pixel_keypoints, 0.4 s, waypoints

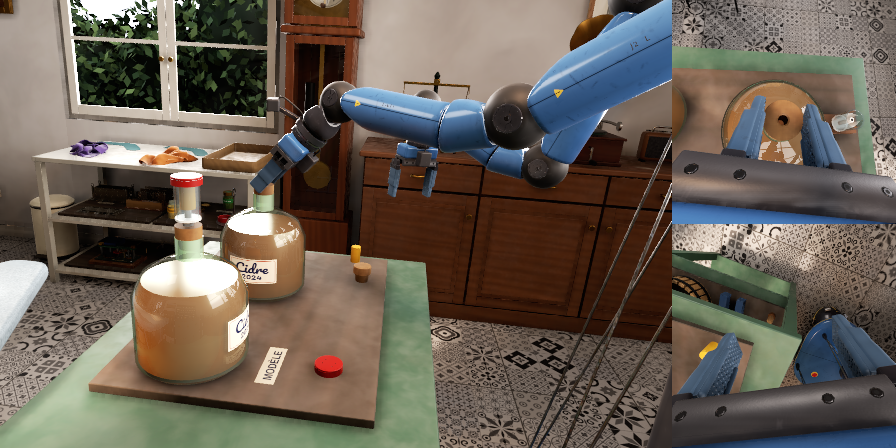R 193 -85 1320, -13 93 34, 92 -2 39, 94. L -145 -85 1009, -68 62 39, 27 -28 92, 38. Base. Camera 483, 5 -95 -31

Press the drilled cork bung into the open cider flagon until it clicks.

R578385503551452502588451502 L465381501432437497422445507 B500500499
